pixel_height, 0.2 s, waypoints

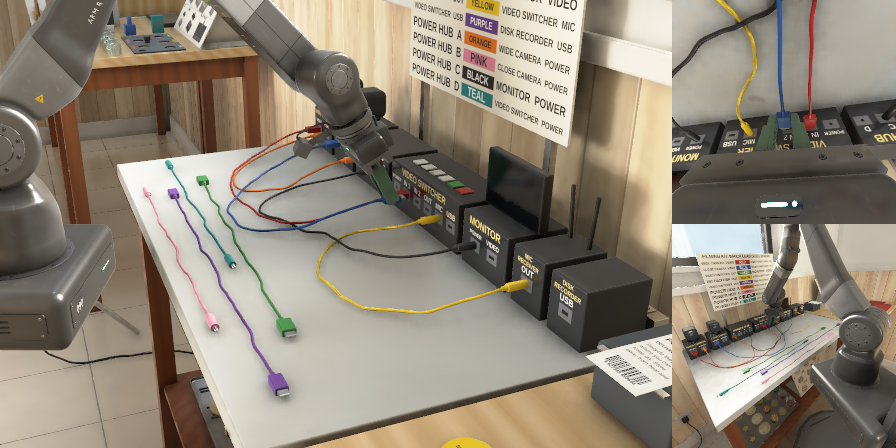R 82 470 1215, 43 89 14, -30 0 95, 19. Camera 534, 0 40 92, 100 0 0

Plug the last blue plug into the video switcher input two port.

R393197053500492500481
